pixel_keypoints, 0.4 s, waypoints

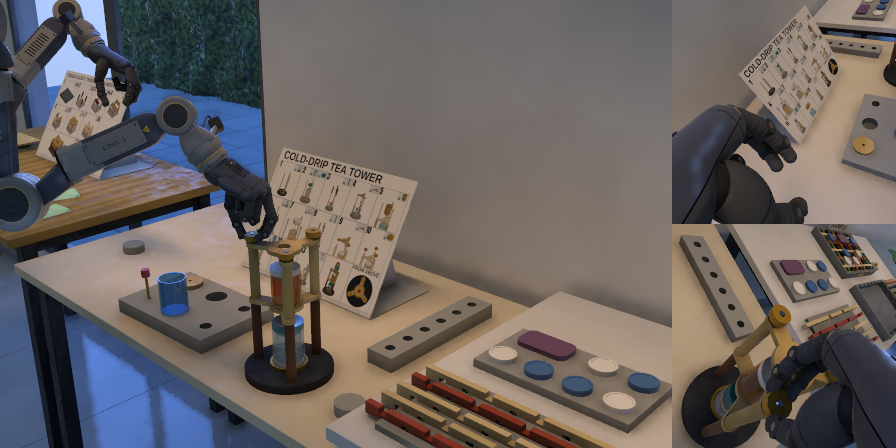R -149 14 1432, 2 94 35, 97 6 -22, 16, tips 13 31 124, 27 61 124, 5 63 125, -10 43 56, -22 42 51. L -507 -285 1882, 3 100 -8, -100 3 -2, 32, tips 15 -24 124, 24 -70 125, 6 -70 125, -10 -40 66, -21 -39 60. Base. Camera 772, -2 -94 -35

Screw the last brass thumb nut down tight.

R411413499410510500421512499t514538480i493480491m500481490r500500499l501499501 L281239500269315500294314500t500501500i500499500m500501500r500500499l500500500 B500500500
